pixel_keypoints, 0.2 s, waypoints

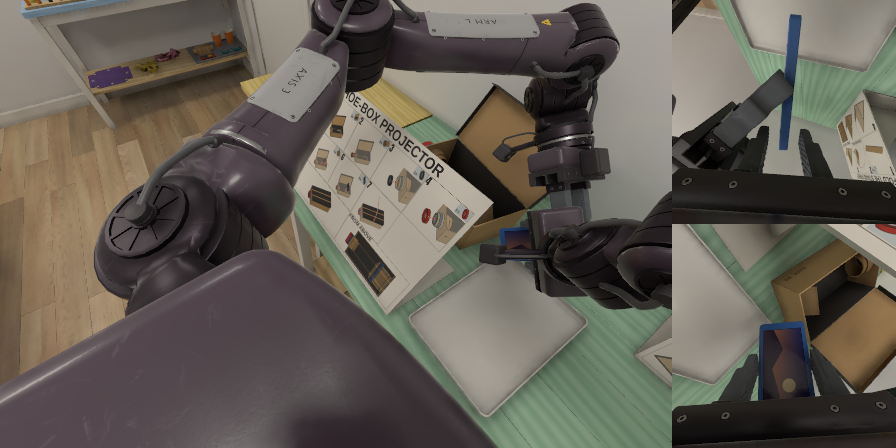R 320 34 469, 30 -1 95, -10 -99 2, 57. L 352 12 424, 11 99 -2, 89 -9 44, 34. Base. Head 54 54. Camera 1347, 0 -59 -81

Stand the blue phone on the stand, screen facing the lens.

R727541499696561499690496499 L725391499740509486731511514 B500500500 E500500
